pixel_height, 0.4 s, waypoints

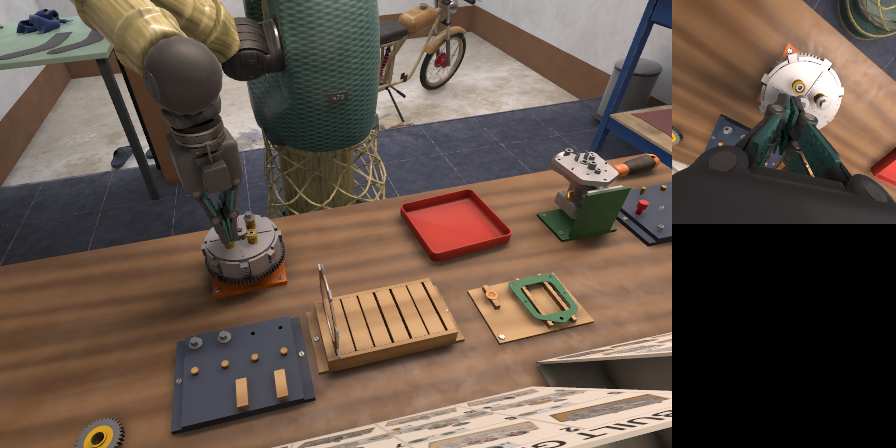R -187 415 490, -1 100 0, 88 0 48, 0. Base. Camera 529, -3 65 76, 100 4 0

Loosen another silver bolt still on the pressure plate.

R224225113501397499499 B500500500
